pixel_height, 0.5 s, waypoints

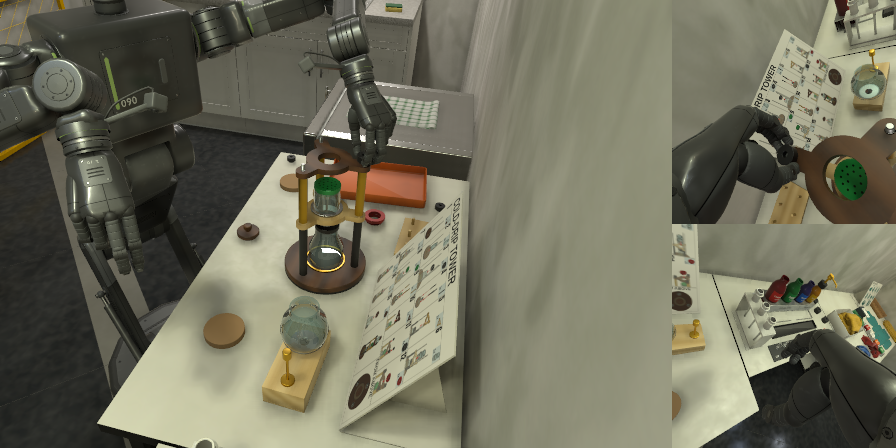R -279 461 533, 0 100 0, 45 0 -89, 69, tips 16 5 124, 21 90 125, 4 89 125, -10 40 66, -21 39 60. L 76 483 858, 0 100 1, -50 -1 87, 21, tips 17 -29 124, 24 -65 124, 6 -65 125, -10 -40 61, -21 -39 55. Base. Camera 803, 3 61 79, 100 -4 0

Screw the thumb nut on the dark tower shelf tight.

R127245342500500500499t500500500m500499501r500500500l500500500 L363155320500597501485t498489497i500502499m500507498r500499496l500499497 B500500500
